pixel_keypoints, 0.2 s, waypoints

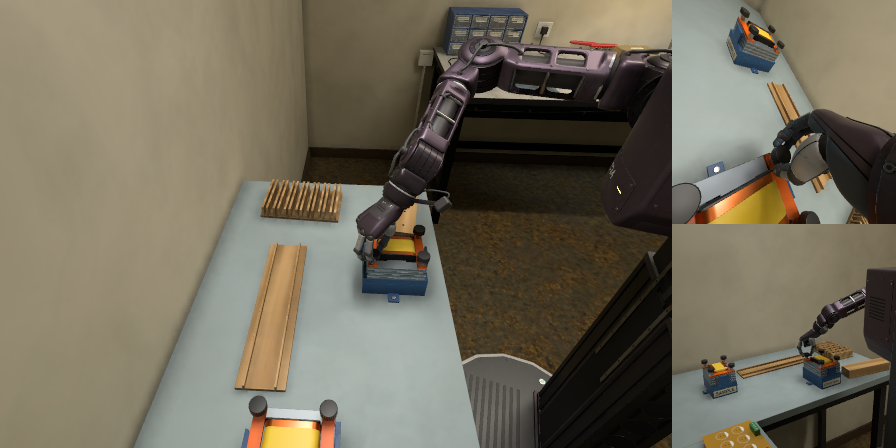R 80 60 764, -1 75 66, -84 35 -41, 18, tips 6 26 104, 22 54 105, 7 59 106, -8 34 49, -18 33 44. Base. Camera 662, 1 -75 -66

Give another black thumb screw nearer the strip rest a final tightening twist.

R541473499546531510528554489t506489501i499510500m499505499r500500504l500500503 B500500500
